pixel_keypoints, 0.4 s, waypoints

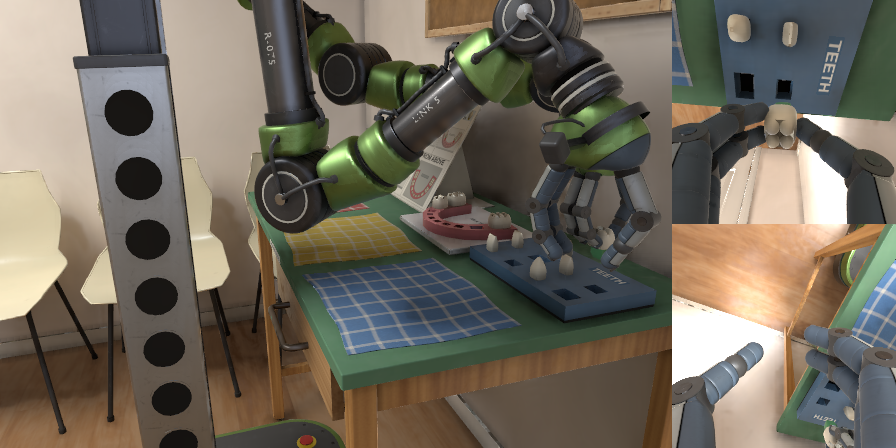R 257 26 542, 3 95 30, -66 -20 72, 35, tips 0 -26 145, 12 25 146, -12 26 146. L 383 14 755, 6 98 20, 96 -11 25, 19, tips 0 16 144, 12 -21 145, -12 -19 146. Base. Camera 1147, -4 -95 -30

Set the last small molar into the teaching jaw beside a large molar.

R762329488773514491724499486t500500500i500500500m500500500 L769366491772491489758494494t500482493i500512496m500521491 B500500500
